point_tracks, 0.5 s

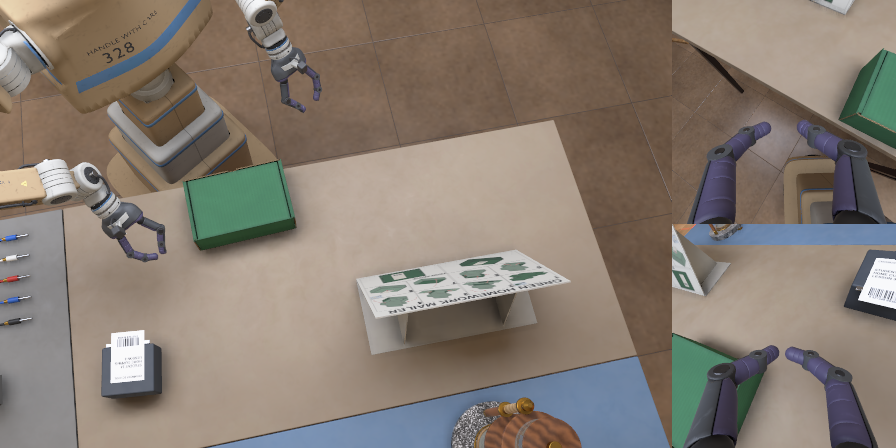R -414 68 1451, 54 67 51, -80 60 7, 6, tips 0 -14 143, 0 9 143. L -69 -307 1569, 40 65 65, -71 67 -23, 30, tips 0 23 146, 0 -23 147. Base. Camera 1545, 1 -33 -94
0: (118.9, 217.5, 1.390)
1: (160.5, 249.0, 1.450)
2: (151.7, 255.7, 1.452)
3: (0.000, -0.014, 0.143)
4: (0.000, 0.009, 0.143)
10: (285.8, 61.3, 1.491)
11: (300.2, 106.6, 1.563)
12: (314.5, 94.2, 1.575)
13: (0.000, 0.023, 0.146)
14: (0.000, -0.023, 0.147)
base: (0.000, 0.000, 0.000)

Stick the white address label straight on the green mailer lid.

0: (80.5, 248.3, 1.404)
1: (124.9, 281.7, 1.423)
2: (113.7, 290.3, 1.444)
3: (0.000, -0.020, 0.146)
4: (0.000, 0.020, 0.147)
10: (285.7, 61.1, 1.491)
11: (300.2, 106.5, 1.563)
12: (314.4, 94.1, 1.575)
14: (0.000, -0.022, 0.147)
